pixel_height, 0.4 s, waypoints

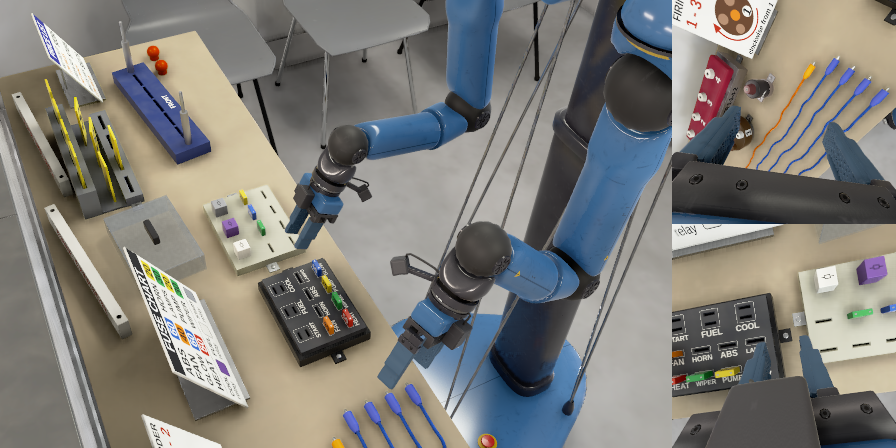R -60 1112 1031, -43 88 -21, -44 0 90, 36. L 119 961 627, -41 87 -28, 58 49 65, 94. Base. Camera 1216, 1 72 69, 100 -1 0

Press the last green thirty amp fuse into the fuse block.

R263214085500501501506 L406366256 B500500500
